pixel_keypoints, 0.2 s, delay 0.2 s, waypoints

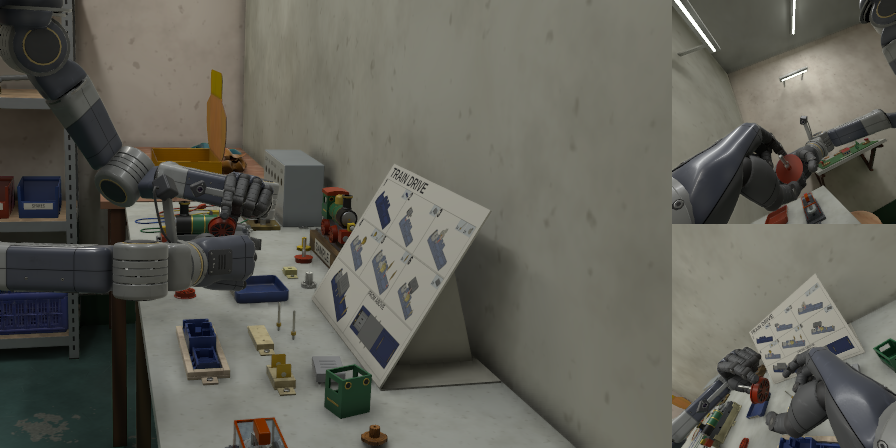R -165 32 1256, -19 -5 98, 98 1 19, 36, tips 15 12 124, 15 82 125, 6 43 74, -10 40 66, -22 39 59. L -169 1 1292, -15 65 -75, -13 74 66, 23, tips 16 -20 124, 15 -72 125, 6 -45 66, -10 -42 58, -21 -41 53. Base. Camera 517, 5 -97 -22

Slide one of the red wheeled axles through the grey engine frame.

R395534503368524502409525503t500500500i500500500m500500500r500500500l500500499 L407429500388510496388490504t500494499i500505499m500500500r500500499l500500500 B500501500
